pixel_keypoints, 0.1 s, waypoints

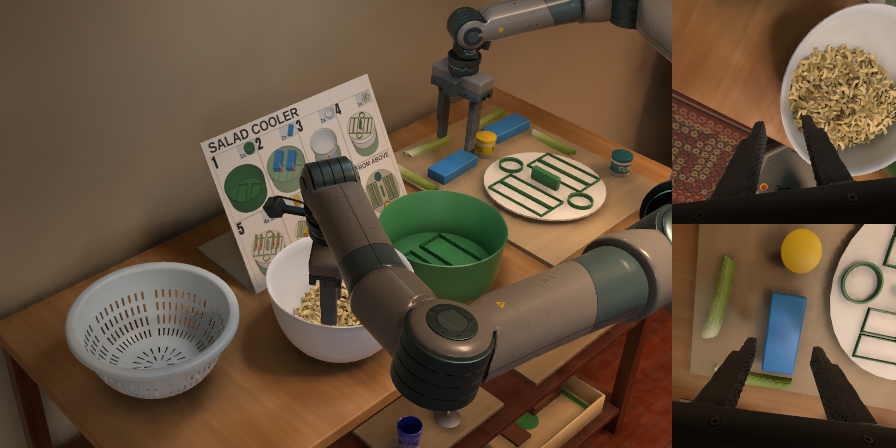R 261 -186 2082, -2 80 59, 72 42 -55, 64. L -7 126 1498, 0 70 72, 12 -71 69, 42. Base. Camera 1172, 2 -81 -59

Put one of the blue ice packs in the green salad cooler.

R623305506603367505633389506 L494542500498595500492640500 B500500500
